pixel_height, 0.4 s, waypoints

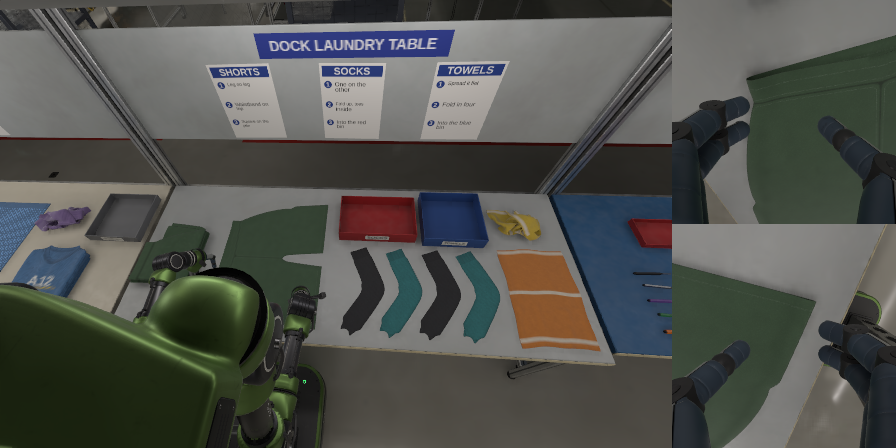R -169 1125 361, 0 100 0, 27 0 -96, 58, tips 0 -38 146, 12 37 147, -12 37 147. L -588 1123 522, 0 100 0, 42 0 91, 57, tips 0 38 146, 12 -37 147, -12 -37 147. Base. Camera 1248, -4 83 55, 100 5 0

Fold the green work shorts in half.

R306314059500500500501t500500501i500500500m500500500 L214279061500500500501t500500500i500500500m500500500 B500500500
